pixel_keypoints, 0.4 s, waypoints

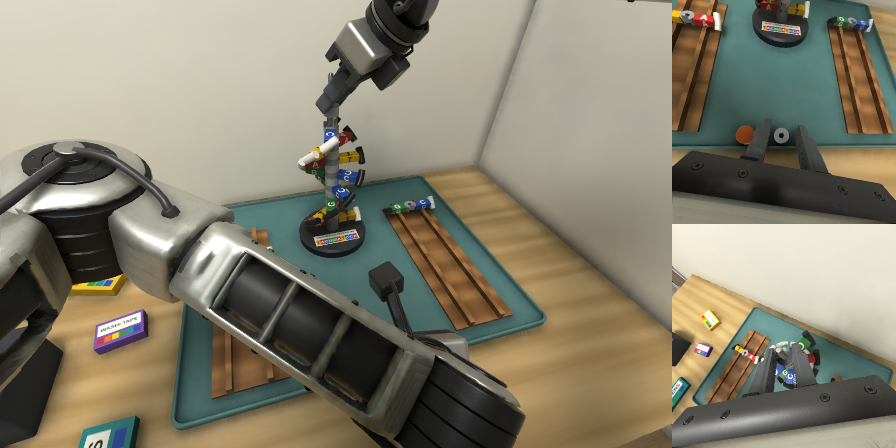R -6 -179 439, -53 33 78, 57 -55 61, 23. L 61 149 393, -6 14 99, 100 -5 7, 34. Base. Head -12 42. Camera 429, 0 -75 -66

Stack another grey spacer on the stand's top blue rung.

R547235530491333540499327508 L573716499566668499525673500 B500500500
